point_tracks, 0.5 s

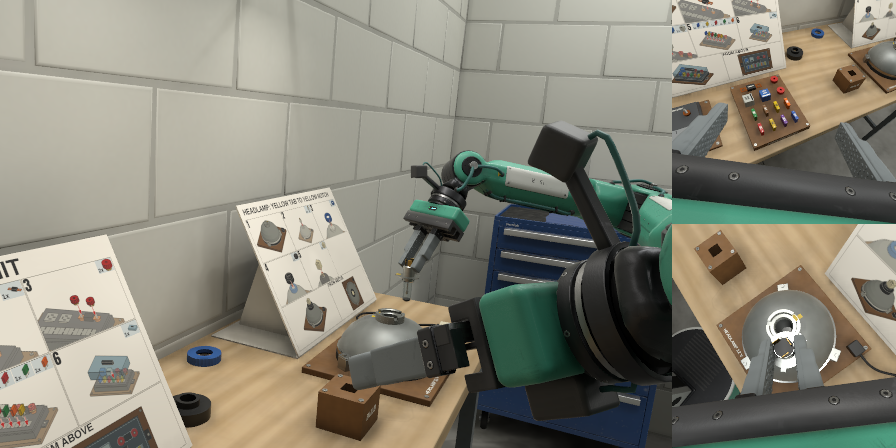R 139 72 1091, -52 82 -24, -64 -18 75, 21. L 68 92 404, -56 33 76, 81 1 59, 110. Base. Camera 446, 8 -98 -18
0: (441.3, 208.7, 1.120)
1: (418.6, 264.4, 1.076)
2: (402.4, 259.4, 1.106)
10: (592.0, 321.2, 0.313)
11: (497.2, 347.4, 0.442)
12: (360.6, 370.3, 0.365)
base: (0.000, 0.000, 0.000)

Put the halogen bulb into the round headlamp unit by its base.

0: (427.6, 220.6, 1.093)
1: (403.1, 278.0, 1.050)
2: (388.2, 272.9, 1.078)
10: (591.5, 321.9, 0.312)
11: (496.8, 347.7, 0.442)
12: (360.0, 370.6, 0.365)
